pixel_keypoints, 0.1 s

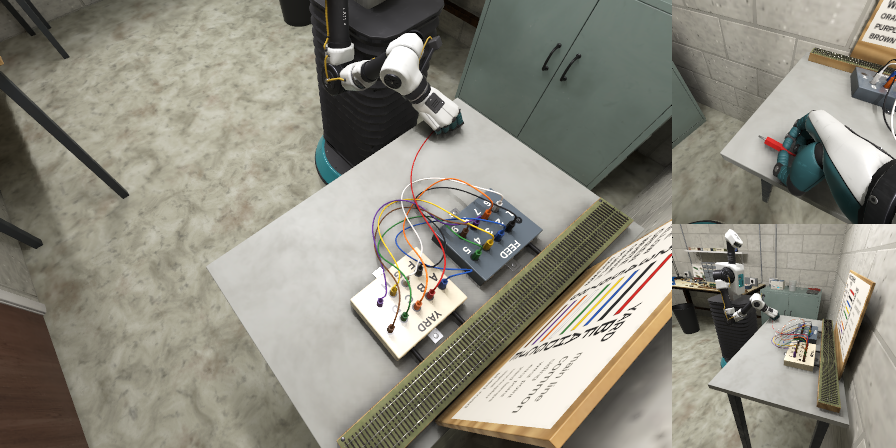R 302 -277 928, 39 13 91, 68 62 -39, 0, tips 19 37 104, 19 54 105, 6 44 71, -10 40 63, -21 39 57. Base. Camera 694, -5 -47 -88

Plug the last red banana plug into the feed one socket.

R605316501607343501613349501t500510496i502491496m500500498r500500498l501501497 B500500500
